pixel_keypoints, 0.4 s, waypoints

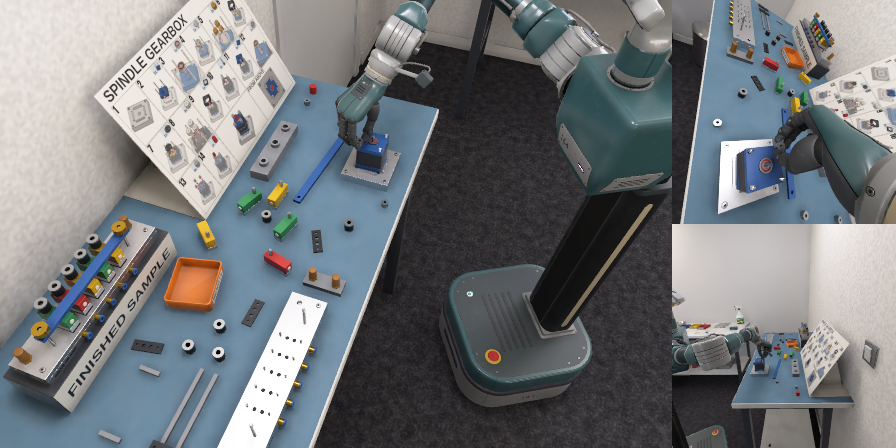R 51 -183 1165, 1 62 78, -80 48 -36, 8, tips 16 34 124, 24 58 125, 7 56 125, -10 40 63, -21 39 57. Base. Camera 915, 0 -61 -79

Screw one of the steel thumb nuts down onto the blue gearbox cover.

R523307501527373497518374505t500508498i499497499m500497499r500500496l500501497
